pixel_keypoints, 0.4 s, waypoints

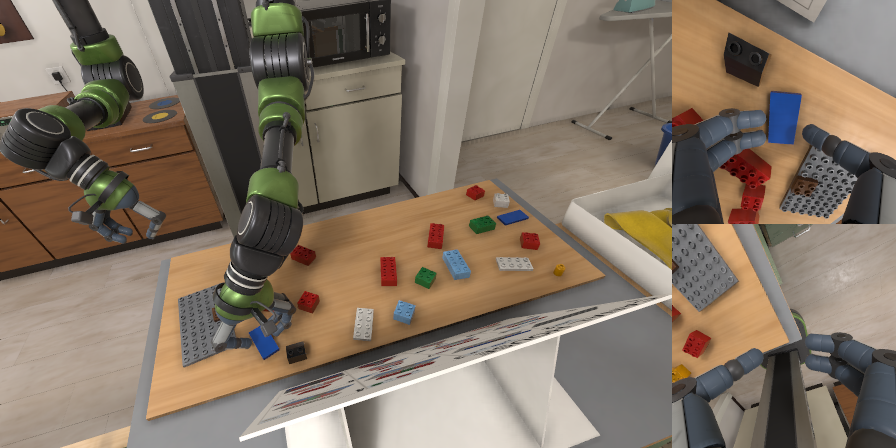R -403 29 679, 9 76 64, -99 3 10, 40, tips 0 -29 130, 12 28 131, -12 28 131. L -132 203 589, 9 76 64, -82 43 -39, 35, tips 0 27 129, 12 -25 130, -12 -25 131. Camera 547, -9 -76 -64

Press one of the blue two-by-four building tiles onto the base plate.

R274448500319519500289520500t500500500i500500500m500500500 L409614519417684522437665512t500492500i500507500m500507500
